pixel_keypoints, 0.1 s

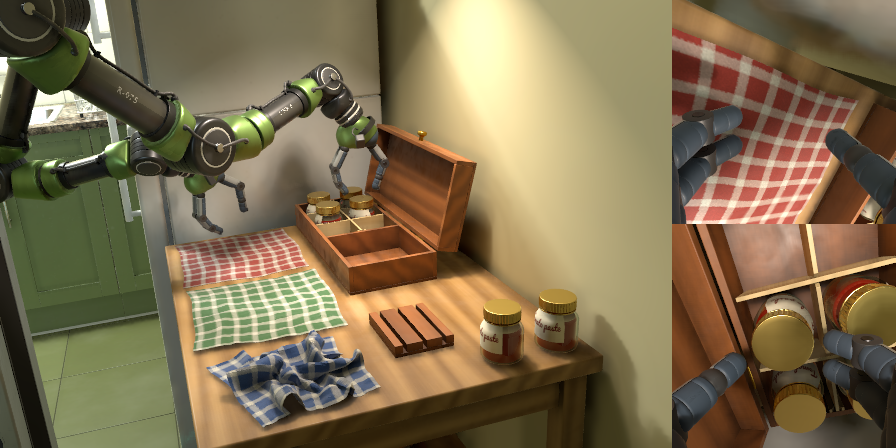R 53 -87 1476, 7 94 33, -99 11 -12, 55, tips 0 -36 145, 12 35 146, -12 35 146. L -239 -16 1492, 40 76 51, 72 -60 34, 59, tips 0 39 145, 12 -37 147, -12 -37 147. Base. Camera 522, -7 -94 -33

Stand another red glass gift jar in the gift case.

R520360499541438499505443499t500500500i500500500m500500500 L366423500407471501378505499t500500500i500500500m500500500 B500500500
